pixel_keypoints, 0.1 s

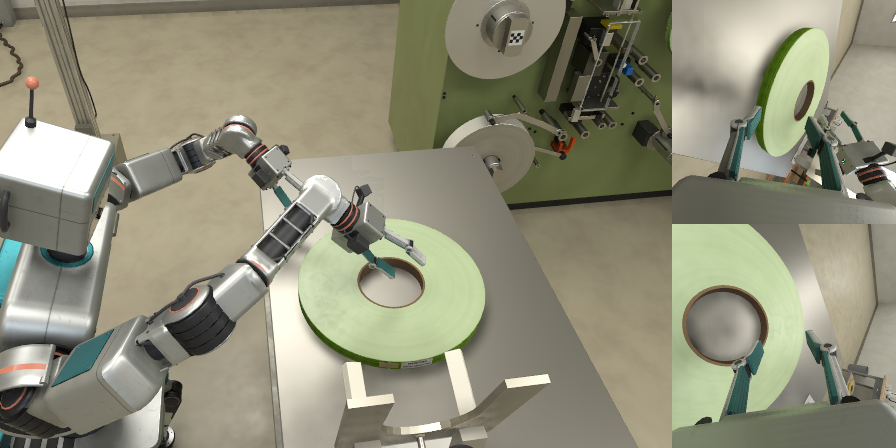R 149 89 1296, 69 54 48, 71 -38 -59, 74. L -65 -29 1476, 67 74 5, 47 -38 -80, 76. Camera 2045, 2 -72 -69

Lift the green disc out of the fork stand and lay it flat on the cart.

R523500484544556485577533485 L438414490479455490462478490
